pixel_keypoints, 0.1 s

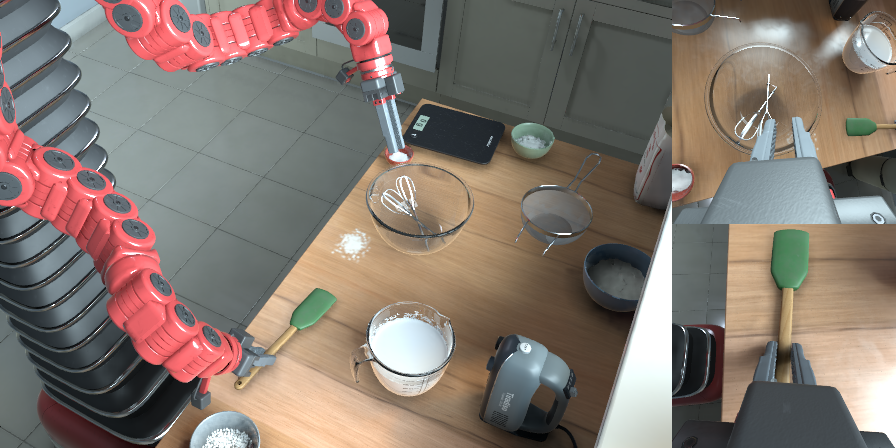R -131 240 1261, 37 20 91, 80 44 -42, 16. L 118 -156 1364, 27 93 26, -53 37 -77, 18. Camera 1093, 0 -69 -72

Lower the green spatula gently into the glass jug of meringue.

R395685491423685489432693495 L543292500554385500563377500
